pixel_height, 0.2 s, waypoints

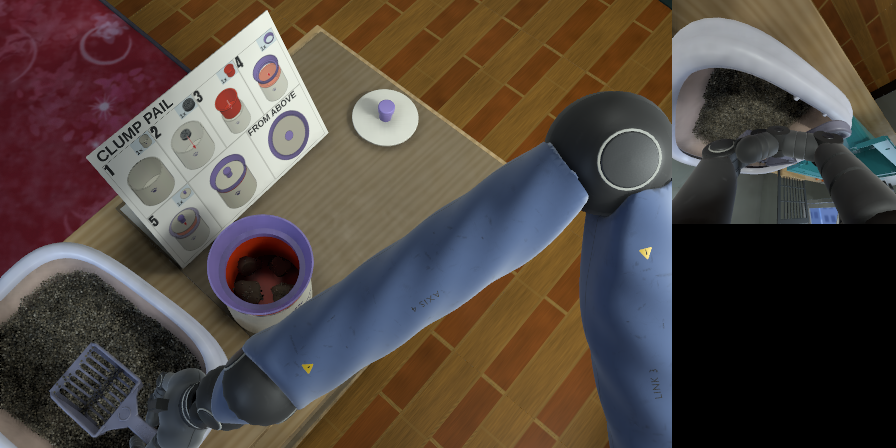R -278 992 106, -57 82 -1, -4 -5 -100, 0, tips 0 -2 164, 15 -27 118, -15 32 178. Base. Camera 1173, 0 92 40, 100 0 0

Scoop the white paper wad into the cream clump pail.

R147414186495501494500t500505498i500500500m500484495 B500500500
